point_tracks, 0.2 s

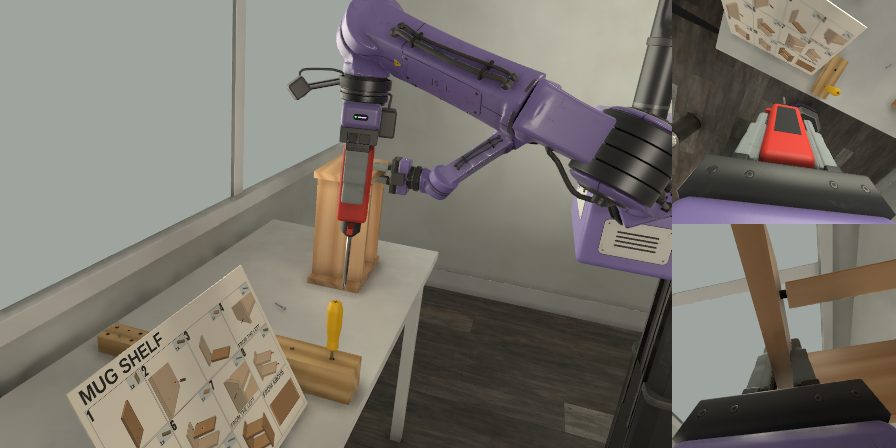R 86 -150 1552, -95 -18 26, -8 94 34, 22. L 25 -49 773, -9 93 35, 8 -34 94, 46. Base. Camera 1458, 7 -94 -34
0: (407.8, 176.3, 1.521)
1: (366.5, 162.2, 1.545)
2: (365.0, 176.8, 1.560)
10: (362.2, 100.9, 0.731)
11: (353.7, 181.2, 0.804)
12: (351.5, 194.6, 0.742)
base: (0.000, 0.000, 0.000)

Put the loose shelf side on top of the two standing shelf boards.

0: (407.1, 181.3, 1.526)
1: (365.6, 171.0, 1.554)
2: (364.9, 177.9, 1.561)
10: (361.3, 100.1, 0.732)
11: (352.8, 181.3, 0.800)
12: (350.9, 192.6, 0.747)
